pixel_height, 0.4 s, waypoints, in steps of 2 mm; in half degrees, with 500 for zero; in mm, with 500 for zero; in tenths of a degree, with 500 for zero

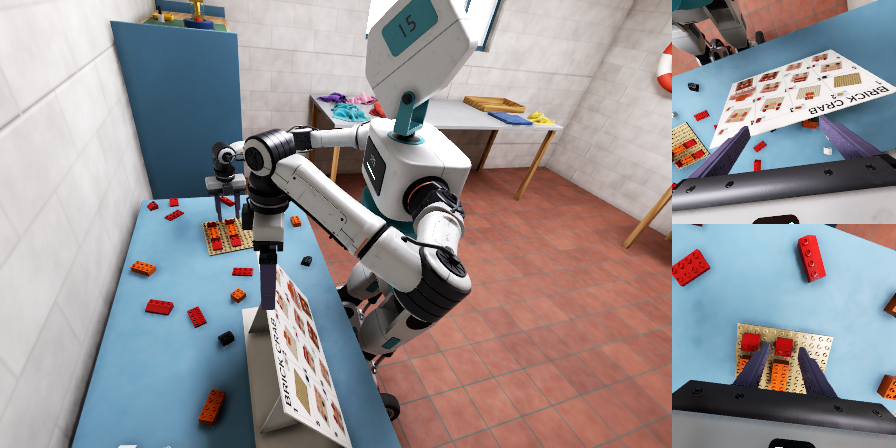R -320 732 1006, 0 100 0, 90 0 43, 53. L -76 463 454, 0 100 0, 14 0 -99, 128. Base. Camera 1533, 7 58 81, 99 -12 0

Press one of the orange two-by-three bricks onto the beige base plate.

R248209416500499499508 L269274535500500500500 B500500500
